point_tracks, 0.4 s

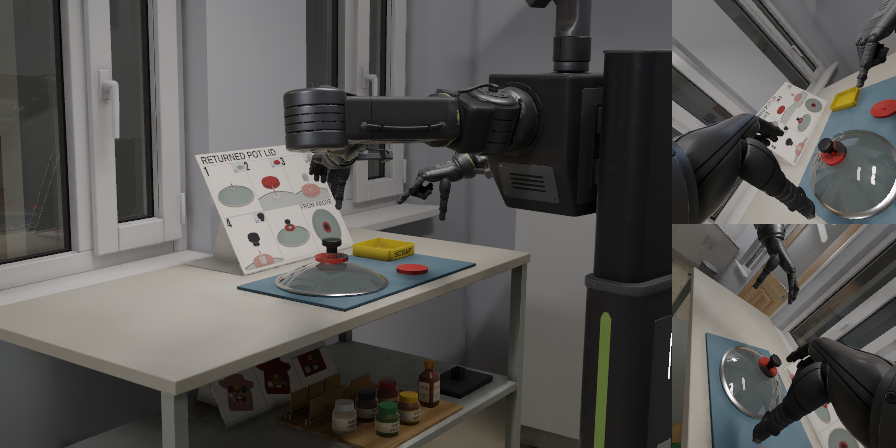R 182 -34 1993, -38 91 18, -92 -34 -20, 61, tips 13 -11 103, 13 89 104, 5 37 63, -9 33 56, -18 33 50. L -5 -64 1846, -12 83 54, 21 55 -81, 81, tips 13 10 103, 18 -89 104, 3 -90 105, -11 -90 102, -24 -88 86. Base. Camera 494, 0 -98 -18
0: (442.9, 155.0, 1.972)
1: (437.5, 213.7, 2.001)
2: (403.3, 200.6, 1.985)
3: (0.013, -0.011, 0.103)
4: (0.013, 0.089, 0.104)
5: (0.005, 0.037, 0.063)
6: (-0.009, 0.033, 0.056)
7: (-0.018, 0.033, 0.050)
10: (340.0, 136.3, 1.782)
11: (337.7, 203.9, 1.805)
12: (327.0, 177.2, 1.887)
13: (0.013, 0.010, 0.103)
14: (0.018, -0.089, 0.104)
15: (0.003, -0.090, 0.105)
16: (-0.011, -0.090, 0.102)
17: (-0.024, -0.088, 0.086)
base: (0.000, 0.000, 0.000)

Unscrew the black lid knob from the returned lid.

0: (442.9, 155.1, 1.972)
1: (437.6, 213.7, 2.002)
2: (403.3, 200.6, 1.986)
3: (0.013, -0.010, 0.103)
4: (0.014, 0.089, 0.104)
5: (0.005, 0.036, 0.063)
10: (357.0, 152.0, 1.802)
11: (343.4, 218.2, 1.811)
12: (346.4, 196.3, 1.900)
